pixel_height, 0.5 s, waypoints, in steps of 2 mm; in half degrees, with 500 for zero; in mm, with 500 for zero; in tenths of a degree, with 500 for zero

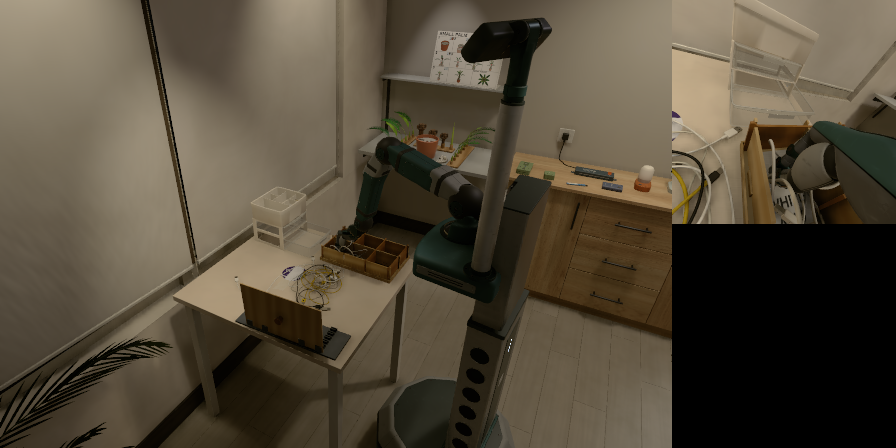R 8 1119 1656, -25 96 -14, -31 6 95, 0, tips 16 42 125, 23 48 125, 6 44 124. Base. Camera 1151, 0 51 86, 100 0 0

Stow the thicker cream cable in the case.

R338252017500500500530t500481500i502524501m501523501 B500500500
